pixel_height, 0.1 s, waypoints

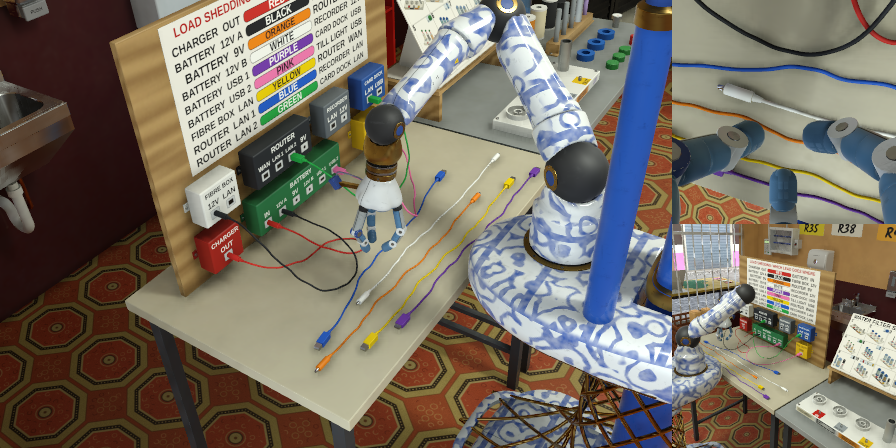R 11 872 1098, -12 99 -12, 76 17 63, 28, tips 0 -22 147, 19 11 146, -20 11 146. Base. Camera 975, -5 60 80, 100 8 0

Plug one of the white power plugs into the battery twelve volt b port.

R366268074498473502499t500500500i500500500 B501500501
